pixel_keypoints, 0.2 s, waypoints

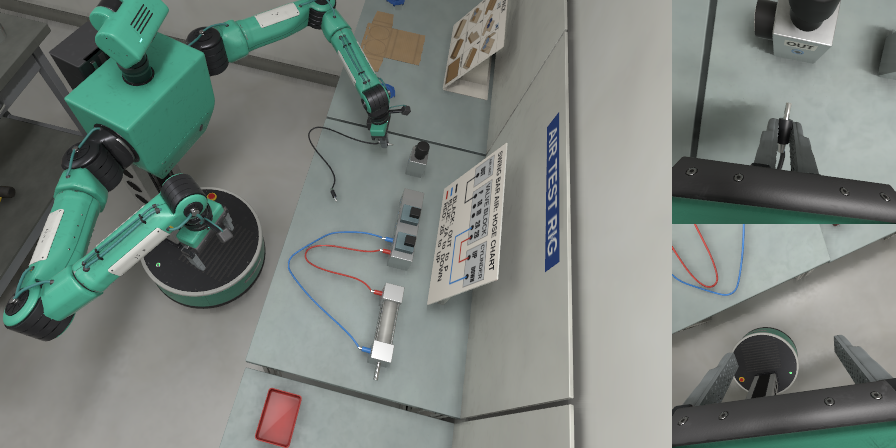R -293 51 1048, 5 51 86, -45 78 -43, 110. L 174 -292 1547, 23 51 83, -23 86 -46, 14. Base. Camera 2177, 7 -46 -89

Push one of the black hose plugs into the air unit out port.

L547355516551391517553386513 B500500500
